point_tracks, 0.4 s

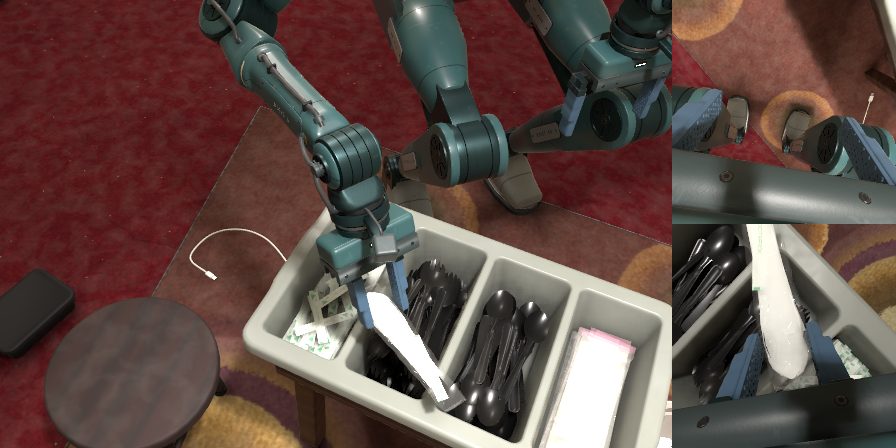R 59 105 832, 22 86 46, -85 40 -33, 41. L 380 -152 943, 0 64 77, -95 24 -20, 110. Camera 1140, 0 -64 -77
0: (362.5, 224.5, 0.776)
1: (402.2, 296.1, 0.842)
2: (361.4, 317.8, 0.821)
10: (632.2, 43.8, 0.851)
11: (563.0, 125.5, 0.930)
12: (642.9, 106.1, 0.956)

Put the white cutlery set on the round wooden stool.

0: (341.7, 218.5, 0.782)
1: (377.5, 294.6, 0.843)
2: (340.8, 310.0, 0.828)
